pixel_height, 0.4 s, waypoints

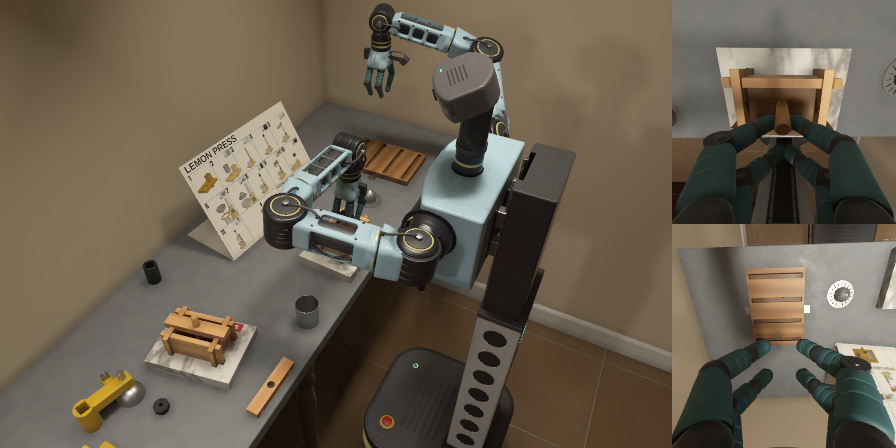R 121 829 1538, 0 100 0, -50 0 -87, 26, tips 18 -21 131, 19 21 130, -19 21 131, -19 -20 131. L 23 983 1118, 1 100 -2, 51 1 86, 11, tips 19 12 131, 19 -15 130, -19 -5 131, -19 6 131. Base. Camera 1113, -1 67 74, 100 1 0

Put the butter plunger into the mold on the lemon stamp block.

R378088284t500501500i500500500m500500500r500499500 L349219119500500500489t500492497i500513495m500515492r500485492 B500500500
